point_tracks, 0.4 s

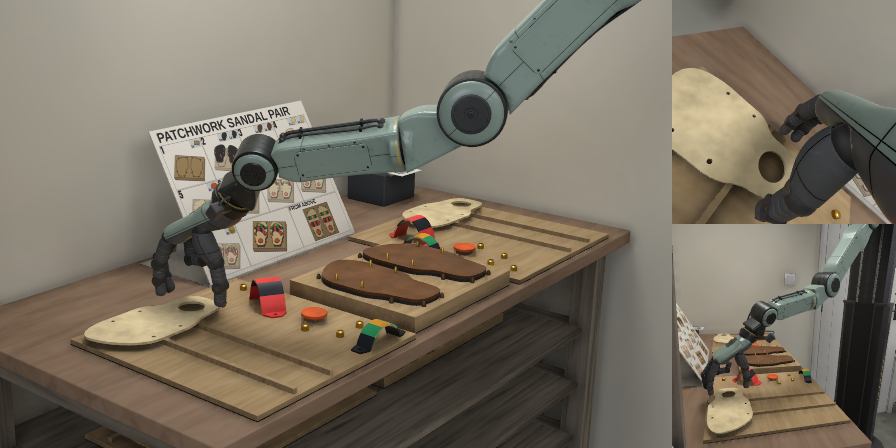R -238 110 1757, -1 96 29, -86 -16 49, 94, tips 19 -1 148, 31 113 150, 8 113 150, -13 48 80. Base. Camera 673, 1 -96 -29
0: (188.4, 219.8, 1.722)
1: (218.7, 295.9, 1.729)
2: (164.0, 283.0, 1.785)
3: (0.019, -0.001, 0.148)
4: (0.031, 0.113, 0.150)
5: (0.008, 0.113, 0.150)
6: (-0.013, 0.048, 0.080)
base: (0.000, 0.000, 0.000)

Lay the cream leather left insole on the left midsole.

0: (189.2, 231.2, 1.728)
1: (218.5, 307.3, 1.735)
2: (164.3, 293.4, 1.791)
5: (0.008, 0.112, 0.150)
6: (-0.013, 0.048, 0.079)
